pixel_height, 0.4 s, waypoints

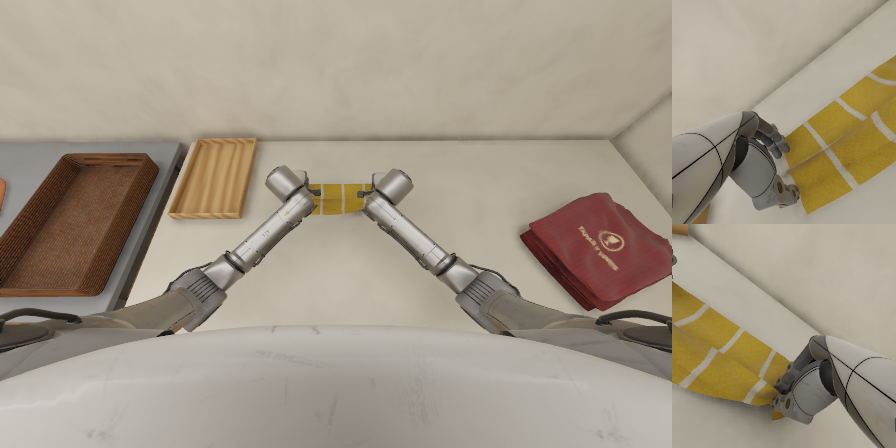R 140 704 506, 0 100 1, 2 -1 100, 0, tips 16 36 134, 23 49 134, 6 52 135, -11 51 131. L -118 700 513, 0 100 1, -3 1 -100, 48, tips 13 -18 134, 25 -83 135, 6 -83 136, -11 -83 132. Base. Head 0 60. Camera 740, 0 87 49, 100 0 0

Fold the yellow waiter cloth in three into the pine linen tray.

R374197036498500500500t502520493i499491496m500494497r500500500 L302198042499500501501t500500500i500500500m500499500r500501500 B500500500 E500500
